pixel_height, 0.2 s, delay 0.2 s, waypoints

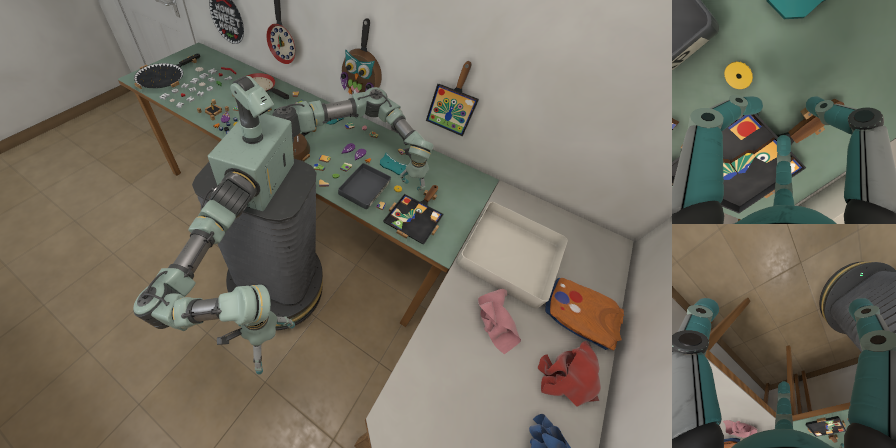R -152 924 289, 0 100 0, 2 0 100, 142, tips 0 -82 147, 71 41 147, -71 41 147. L 408 1049 1033, 17 96 21, 59 -27 76, 55, tips 0 36 146, 31 -17 146, -30 -18 147. Base. Camera 1128, 4 80 60, 100 -5 0

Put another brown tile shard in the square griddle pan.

R263338204500500501500i500500500m500500500 L401160079500502501501t500500500i499500500m500501499 B500500500
